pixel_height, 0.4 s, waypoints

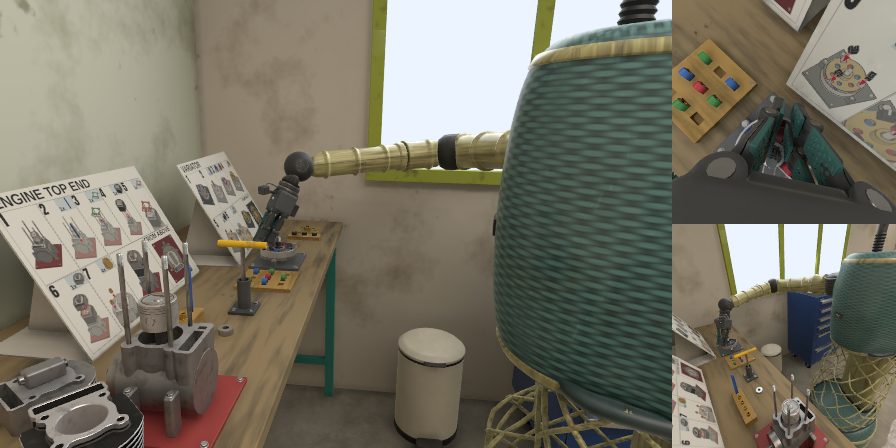R -198 350 1193, -41 87 -26, -38 10 92, 11. Base. Camera 422, 0 24 97, 100 -2 0

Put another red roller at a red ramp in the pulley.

R263239069500500500497 B500500500
